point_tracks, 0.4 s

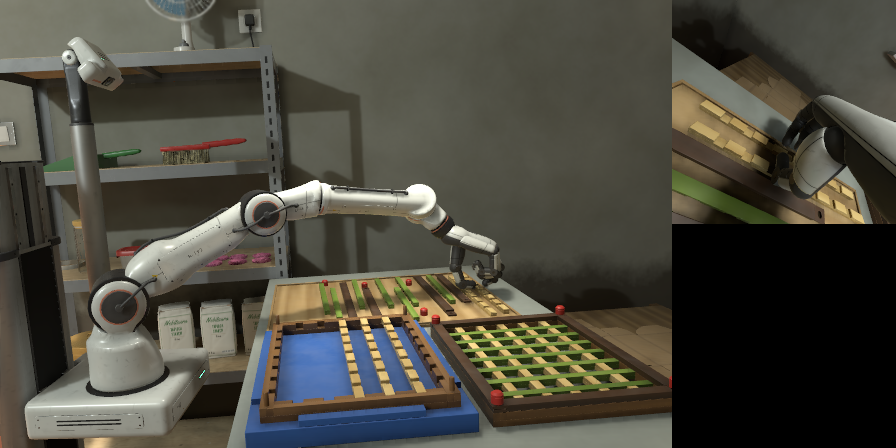R 386 174 1432, 16 98 14, 99 -17 3, 5, tips 24 48 154, 26 86 156, 9 62 105, -14 57 94, -30 55 85. Base. Camera 1171, -6 -99 -14
0: (473.3, 244.5, 1.415)
1: (474.5, 288.7, 1.432)
2: (483.5, 287.1, 1.432)
3: (0.024, 0.048, 0.154)
4: (0.026, 0.086, 0.156)
5: (0.009, 0.062, 0.105)
6: (-0.014, 0.057, 0.094)
7: (-0.030, 0.055, 0.085)
base: (0.000, 0.000, 0.000)

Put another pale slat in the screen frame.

0: (473.4, 245.9, 1.415)
1: (475.4, 290.0, 1.432)
2: (482.7, 288.7, 1.432)
3: (0.024, 0.051, 0.155)
4: (0.026, 0.082, 0.156)
5: (0.009, 0.062, 0.106)
7: (-0.030, 0.056, 0.085)
